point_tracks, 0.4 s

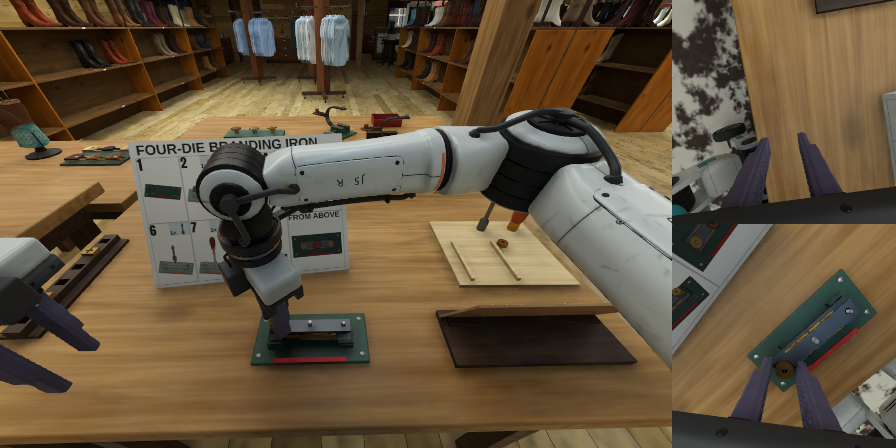R -99 160 403, -1 78 63, 64 48 -59, 32. L -348 182 319, 0 78 63, -2 -63 77, 38. Base. Head -9 39. Camera 440, 0 -78 -63
0: (261.8, 272.3, 0.328)
1: (267.5, 308.5, 0.419)
2: (283.2, 331.2, 0.388)
10: (-13.6, 312.1, 0.243)
11: (86.4, 339.7, 0.341)
12: (49.6, 387.6, 0.296)
base: (0.000, 0.000, 0.000)
head: (-0.155, 0.680)

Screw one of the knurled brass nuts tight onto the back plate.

0: (261.6, 272.8, 0.327)
1: (263.1, 312.7, 0.412)
2: (287.1, 328.1, 0.392)
10: (-13.2, 312.2, 0.243)
11: (86.6, 339.7, 0.341)
12: (49.9, 387.6, 0.296)
